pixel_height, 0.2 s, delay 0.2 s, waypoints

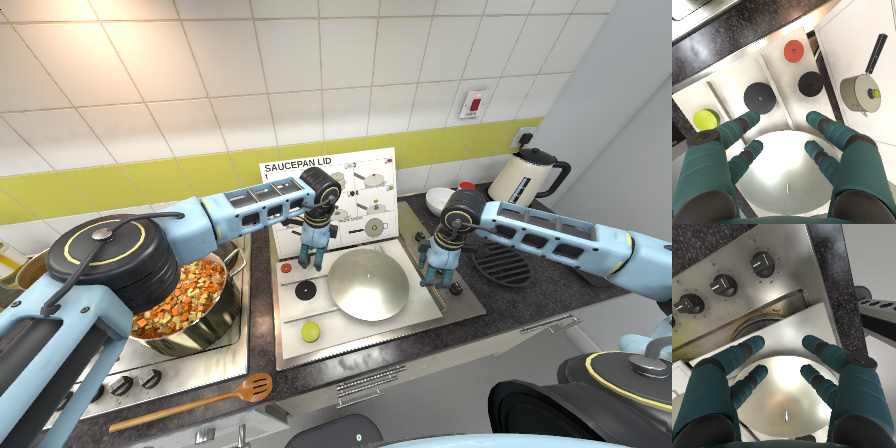R 243 505 318, 1 100 0, -17 0 -98, 38, tips 19 -27 130, 19 26 130, -19 26 130, -19 -26 130. L -57 484 363, -11 99 -1, 19 3 98, 47, tips 19 31 131, 19 -33 131, -19 -31 131, -19 32 131. Base. Camera 618, 0 71 71, 100 0 0

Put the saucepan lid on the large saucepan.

R424279095500501500506t500497501i500504501m500504501r500496501 L318260104501501498497t500500500i500502500m500502500r500498500 B500499500
